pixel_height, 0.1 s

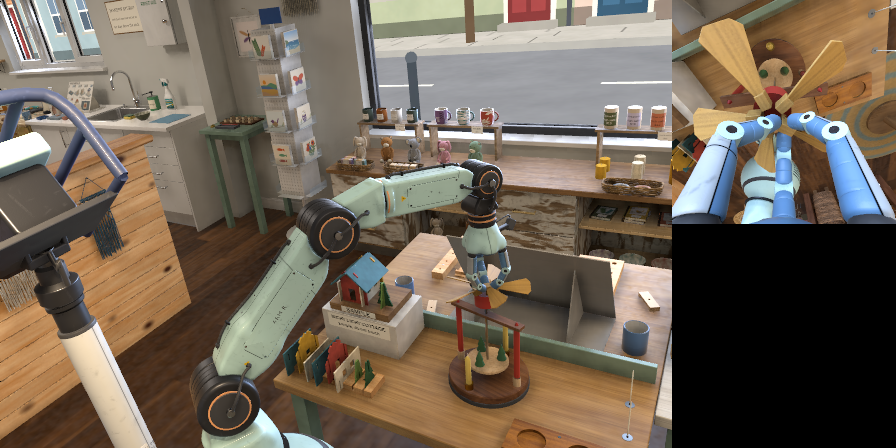R 245 695 1076, 2 100 -6, 9 -6 -99, 10, tips 0 -12 146, 12 6 146, -12 7 147. Base. Camera 987, -6 42 91, 99 14 0

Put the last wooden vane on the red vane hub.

R486285287500500501490t500501499i493499497m507499498 B500500500
